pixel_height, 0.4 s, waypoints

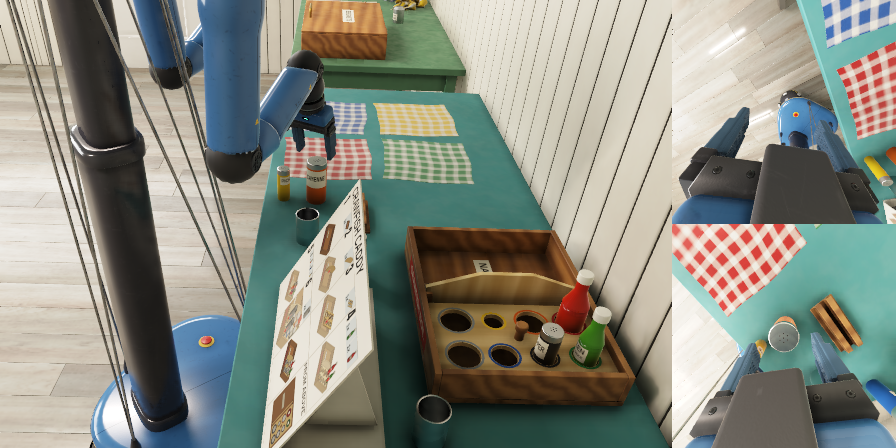R -25 648 1261, 11 97 21, 88 0 -47, 75. L -262 632 1642, 0 100 0, 79 0 -61, 94. Base. Camera 799, 2 57 82, 100 -4 0

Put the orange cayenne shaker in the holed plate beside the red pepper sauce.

R316158119501499500500 L238081167 B500500500
